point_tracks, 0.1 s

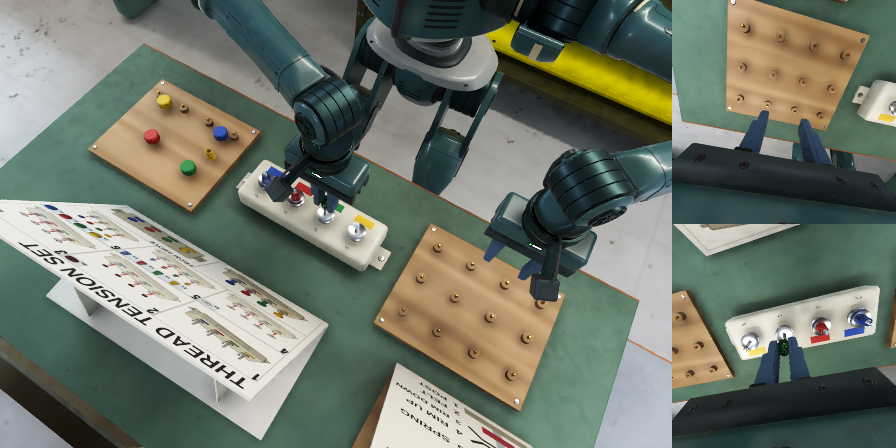R -16 -37 687, -3 44 90, -85 -48 21, 14. L 245 54 622, -3 43 90, -85 -48 20, 42. Base. Camera 706, 3 -44 -90
0: (325.7, 155.4, 0.579)
1: (334.1, 204.6, 0.684)
2: (315.9, 194.5, 0.691)
10: (547.0, 224.9, 0.514)
11: (487.5, 249.9, 0.629)
12: (528.4, 271.8, 0.616)
base: (0.000, 0.000, 0.000)

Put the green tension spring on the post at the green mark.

0: (325.9, 157.6, 0.584)
1: (332.7, 205.2, 0.689)
2: (317.6, 196.8, 0.695)
